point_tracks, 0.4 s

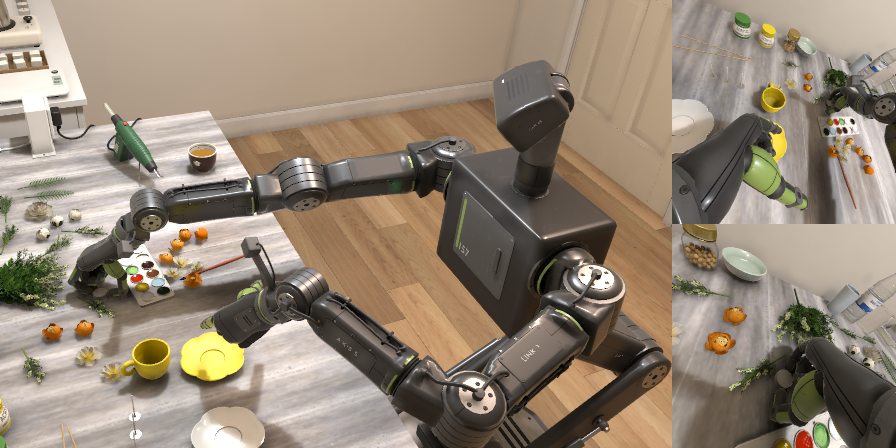R -467 144 1436, -6 87 49, -100 -7 -1, 17, tips 17 23 105, 18 67 106, 6 43 71, -10 40 63, -22 39 57. L -184 143 1266, -21 -7 97, 79 -60 13, 71, tips 15 12 123, 15 -104 124, 6 -44 75, -10 -40 66, -21 -39 60. Camera 990, 7 -80 -59
0: (93.6, 243.9, 1.378)
1: (109.1, 296.2, 1.436)
2: (90.2, 295.0, 1.436)
3: (0.017, 0.023, 0.105)
4: (0.018, 0.067, 0.106)
5: (0.006, 0.043, 0.071)
6: (-0.010, 0.040, 0.063)
7: (-0.022, 0.039, 0.057)
10: (235.5, 318.1, 1.149)
11: (251.0, 288.8, 1.272)
12: (208.9, 320.7, 1.260)
13: (0.015, 0.012, 0.123)
14: (0.015, -0.104, 0.124)
15: (0.006, -0.044, 0.075)
16: (-0.010, -0.040, 0.066)
17: (-0.021, -0.039, 0.060)

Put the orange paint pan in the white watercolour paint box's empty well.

0: (93.6, 243.6, 1.377)
1: (107.3, 295.9, 1.436)
2: (91.6, 294.9, 1.436)
3: (0.017, 0.027, 0.106)
4: (0.018, 0.063, 0.107)
5: (0.006, 0.043, 0.067)
6: (-0.010, 0.041, 0.059)
7: (-0.021, 0.040, 0.054)
10: (235.5, 318.0, 1.149)
11: (251.0, 288.7, 1.272)
12: (208.9, 320.6, 1.260)
14: (0.015, -0.105, 0.124)
17: (-0.022, -0.039, 0.060)
